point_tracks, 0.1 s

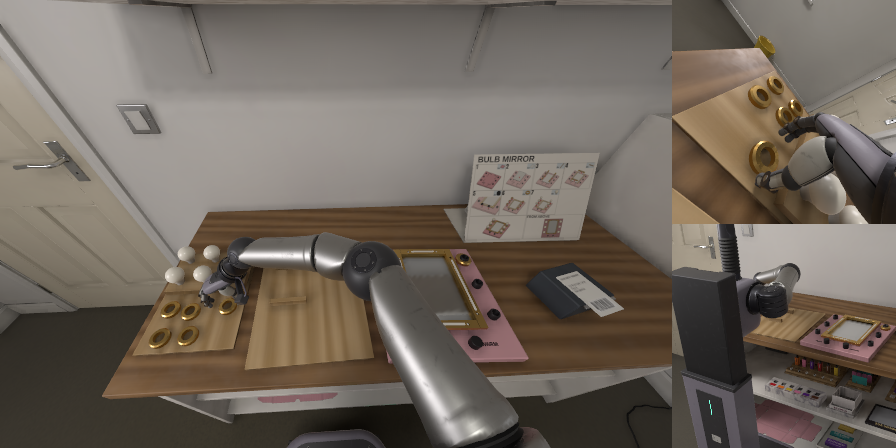R -297 205 596, -1 73 68, -100 5 -7, 58, tips 13 5 105, 20 75 106, 5 75 105, -8 34 55. Base. Head -3 43. Camera 598, 0 -73 -68
0: (206.1, 274.0, 0.515)
1: (238.3, 299.1, 0.599)
2: (208.2, 301.2, 0.594)
3: (0.013, 0.005, 0.105)
4: (0.020, 0.075, 0.106)
5: (0.005, 0.075, 0.105)
6: (-0.008, 0.034, 0.055)
base: (0.000, 0.000, 0.000)
head: (-0.050, 0.749)

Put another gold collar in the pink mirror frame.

0: (207.4, 276.2, 0.521)
1: (239.2, 300.8, 0.605)
2: (209.3, 302.9, 0.599)
3: (0.013, 0.004, 0.105)
